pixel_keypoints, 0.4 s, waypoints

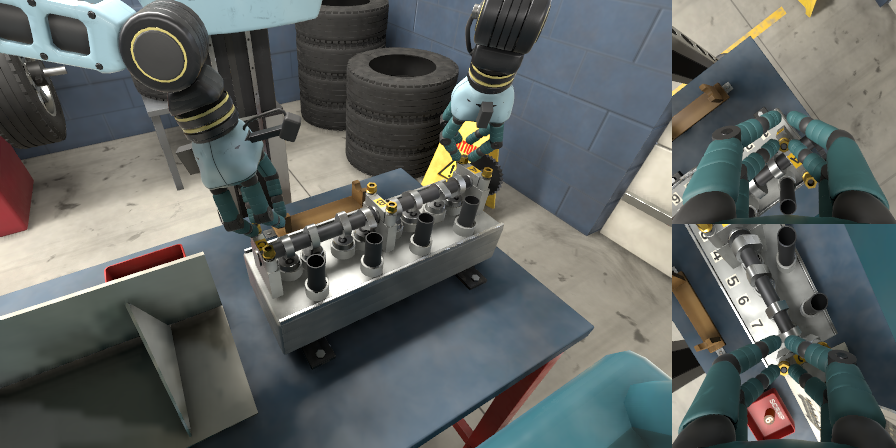R -92 -7 482, 28 71 64, 1 67 -75, 2, tips 19 -10 130, 19 8 129, -19 12 131, -19 -12 130. L 217 -132 623, 6 49 87, 99 10 -12, 5, tips 19 10 131, 19 -10 131, -19 -12 132, -19 13 132. Base. Camera 509, 0 -75 -66

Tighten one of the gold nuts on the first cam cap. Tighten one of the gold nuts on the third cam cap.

R395364533428499471415506490t500504498i500494498m500490496r500509497 L618300518639388476632380493m500509496r500491496 B500500500
